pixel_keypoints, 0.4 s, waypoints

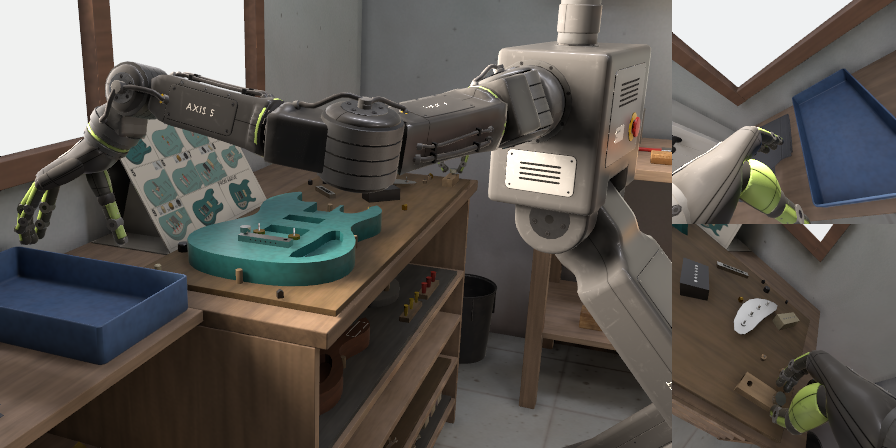R 317 -153 2042, -2 96 29, -92 -12 36, 25, tips 15 27 125, 23 67 126, 6 67 125, -10 40 66, -21 39 60. L -347 13 1012, -1 96 29, 99 4 -11, 96, tips 15 12 123, 21 -106 124, 4 -106 125, -13 -107 122, -28 -104 102. Base. Camera 496, 1 -96 -29

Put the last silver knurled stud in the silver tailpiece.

R617350500621416501609414500t500506500i500495500m500495500r500501499l500500500 L235381500 B500500500
